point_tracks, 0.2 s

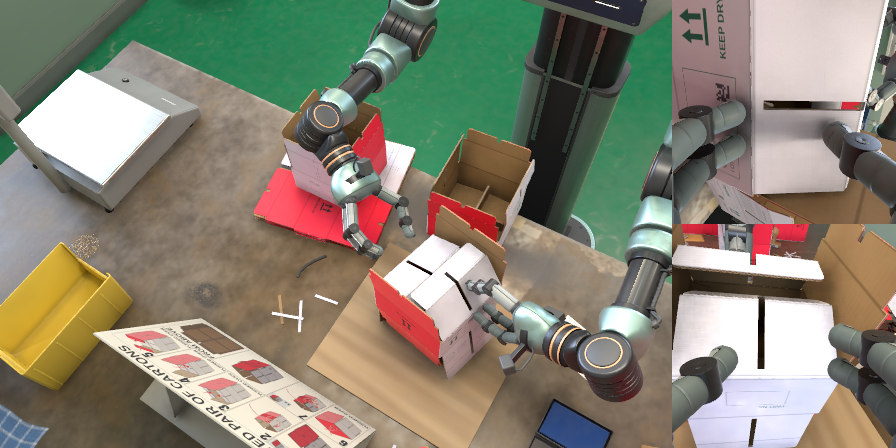R 92 27 1041, 52 84 -16, -81 43 -40, 56, tips 0 -38 146, 12 35 147, -12 35 146. L 234 125 997, -54 -27 80, -42 -74 -53, 48, tips 0 33 145, 12 -32 147, -12 -32 146. Base. Camera 1151, -12 -51 -85
0: (351.9, 180.2, 1.060)
1: (406.4, 229.2, 1.056)
2: (371.6, 248.9, 1.026)
3: (0.000, -0.038, 0.146)
4: (0.012, 0.035, 0.147)
5: (-0.012, 0.035, 0.146)
10: (539.4, 330.6, 0.902)
11: (473.5, 285.9, 0.979)
12: (485.7, 314.0, 1.015)
13: (0.000, 0.033, 0.145)
14: (0.012, -0.032, 0.147)
15: (-0.012, -0.032, 0.146)
base: (0.000, 0.000, 0.000)

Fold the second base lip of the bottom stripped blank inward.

0: (353.6, 181.9, 1.052)
1: (408.3, 231.7, 1.047)
2: (373.2, 251.2, 1.016)
4: (0.012, 0.036, 0.147)
5: (-0.012, 0.036, 0.146)
10: (539.2, 330.7, 0.902)
11: (473.4, 286.0, 0.979)
12: (485.7, 314.2, 1.015)
15: (-0.012, -0.032, 0.147)
